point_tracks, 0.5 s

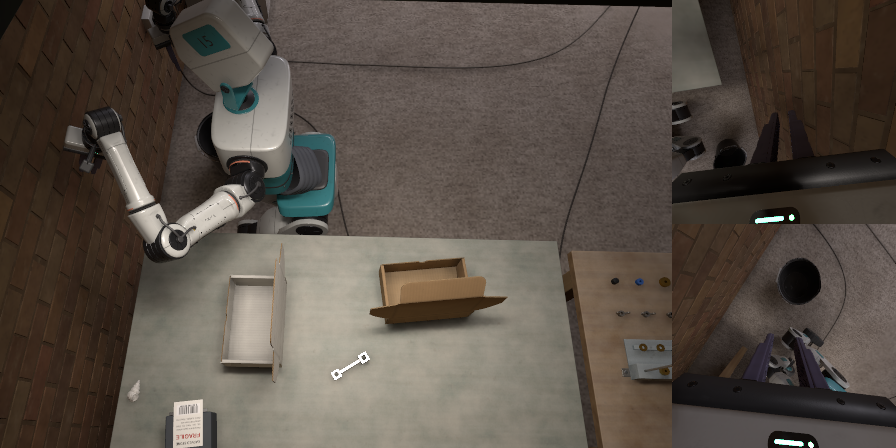R -505 -534 1705, 0 39 92, 88 -45 19, 35. L -645 -148 1338, -51 29 81, -86 -18 -48, 17. Base. Camera 1518, 1 -39 -92
0: (172.6, 36.1, 1.595)
1: (175.3, 65.5, 1.700)
2: (190.8, 59.1, 1.710)
10: (93.3, 147.5, 1.241)
11: (79.7, 164.5, 1.329)
12: (94.9, 167.8, 1.347)
base: (0.000, 0.000, 0.000)

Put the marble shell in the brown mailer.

0: (172.5, 36.1, 1.595)
1: (175.3, 65.5, 1.700)
2: (190.8, 59.1, 1.710)
10: (81.9, 206.5, 1.240)
11: (68.8, 219.1, 1.333)
12: (100.2, 226.9, 1.356)
